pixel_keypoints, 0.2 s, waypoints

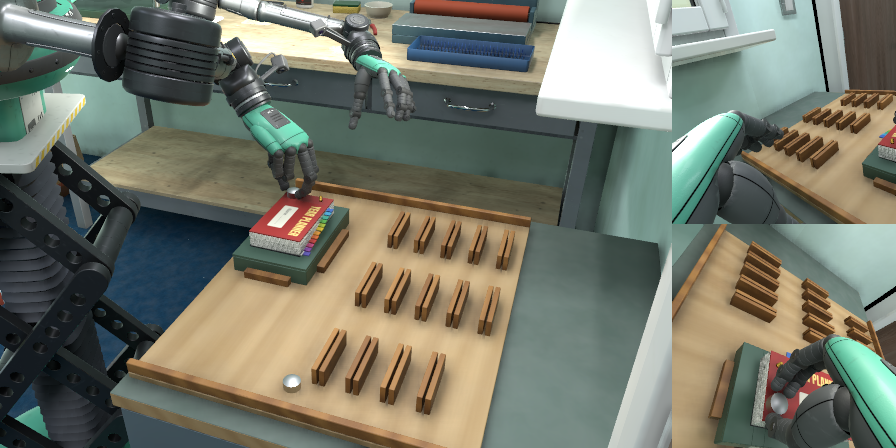R -71 -63 1064, 3 87 49, 80 27 -54, 22, tips 15 30 124, 24 65 125, 6 67 126, -10 43 56, -22 42 51. L 67 -193 1178, -10 99 -12, -58 4 81, 96, tips 15 12 123, 21 -106 124, 4 -106 125, -13 -107 122, -28 -104 102. Base. Camera 580, 0 -86 -52

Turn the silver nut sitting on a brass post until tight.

R450339497442440492469443505t500500500i500500500m500500500r500499502l501499500 L542247499516349500556332500 B500500500
